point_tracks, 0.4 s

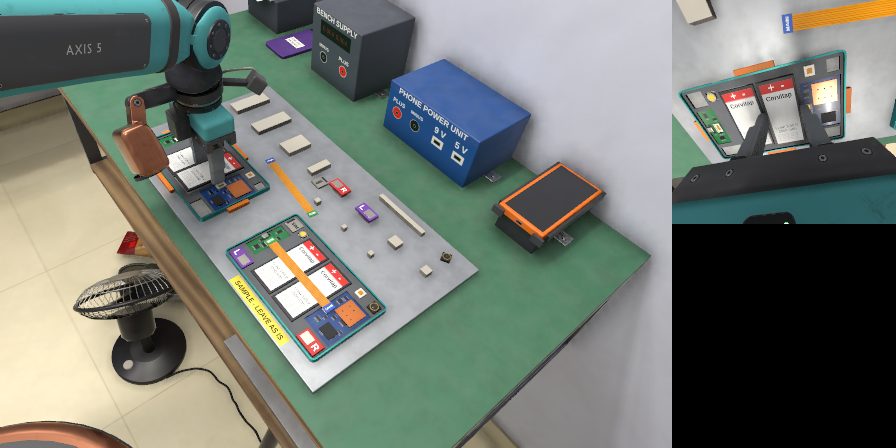R -200 -92 765, -9 65 75, 62 63 -47, 46. Camera 561, 8 -65 -75
0: (198.0, 100.0, 0.675)
1: (197.4, 152.8, 0.781)
2: (218.3, 176.6, 0.750)

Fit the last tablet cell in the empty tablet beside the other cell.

0: (198.1, 101.1, 0.677)
1: (196.3, 152.7, 0.784)
2: (219.4, 178.5, 0.750)
